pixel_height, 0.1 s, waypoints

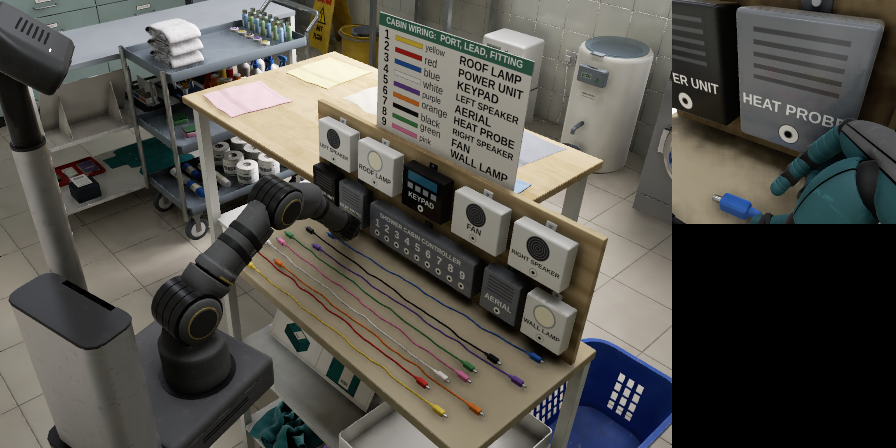R 0 1014 1467, -44 77 47, 73 0 69, 10, tips 13 23 105, 13 55 105, 5 37 62. Base. Camera 1054, 0 56 83, 100 1 0

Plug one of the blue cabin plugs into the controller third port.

R338231040499501500499t500500499i500500500m500500501 B500499500
